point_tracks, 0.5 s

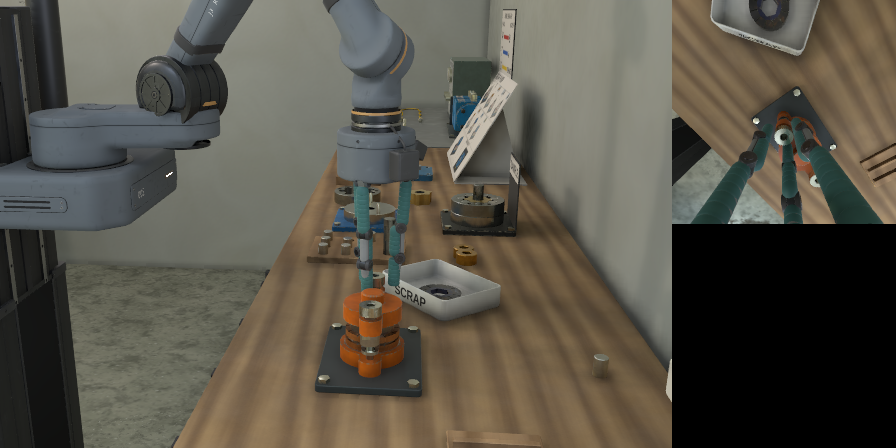R 53 70 996, 1 96 28, 100 -2 3, 34. Base. Camera 1295, 0 -96 -28
0: (374.8, 188.0, 0.963)
1: (354.0, 275.1, 0.996)
2: (394.3, 274.4, 0.997)
base: (0.000, 0.000, 0.000)

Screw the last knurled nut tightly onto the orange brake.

0: (374.7, 188.2, 0.962)
1: (367.0, 281.6, 0.972)
2: (380.5, 268.5, 1.020)
